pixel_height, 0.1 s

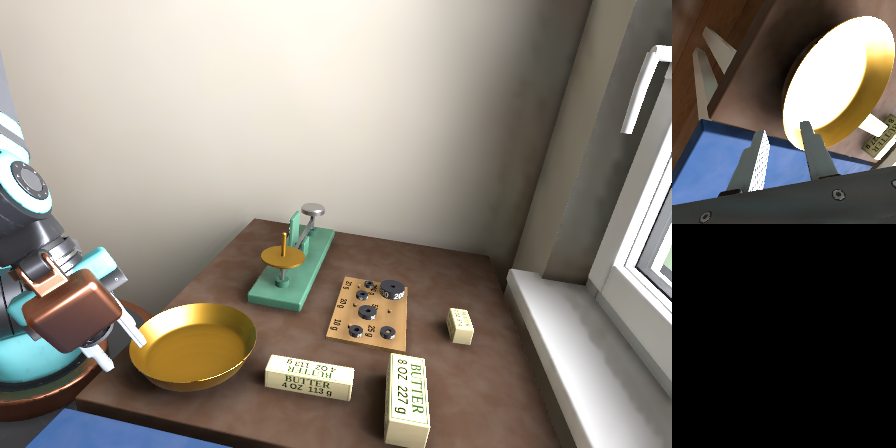R -240 373 414, 51 86 0, 68 -41 61, 33. Camera 435, 4 39 92, 100 -9 0

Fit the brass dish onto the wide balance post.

R132362040500500500500
